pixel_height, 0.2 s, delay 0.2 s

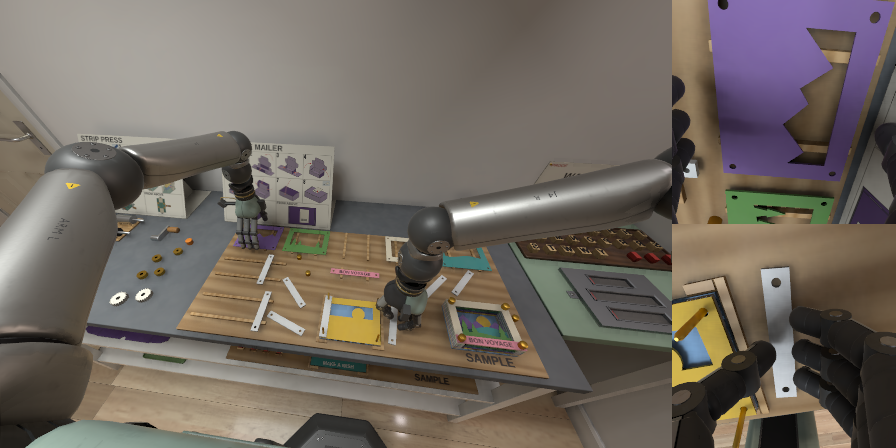R 154 561 255, 0 100 0, 97 0 -24, 10, tips 0 -14 145, 23 13 146, 0 13 146, -23 12 147. L -273 552 554, 1 100 -2, 12 2 99, 122, tips 0 71 145, 23 -69 147, 0 -69 147, -23 -69 147. Base. Camera 604, 0 69 73, 100 0 0

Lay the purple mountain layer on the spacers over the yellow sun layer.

R394317031501501499501t500500500i500500500m500500500r500500499 L257229052500500500501t500501500i500500500m500500500r500500500 B500500500
